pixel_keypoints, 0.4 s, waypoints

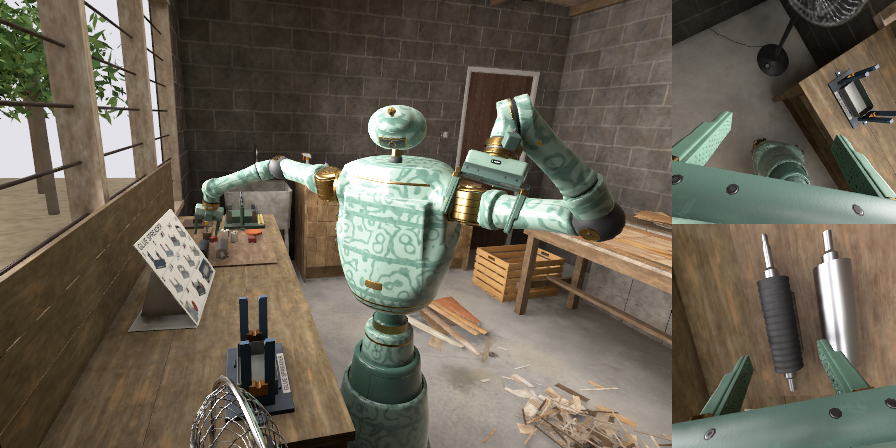R -561 36 1616, -28 87 40, 93 15 34, 72. L 274 -15 731, -37 93 -1, -83 -33 44, 110. Base. Camera 616, 4 -96 -27

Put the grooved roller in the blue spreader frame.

R373481513358515514380520511 L661403500 B500500500
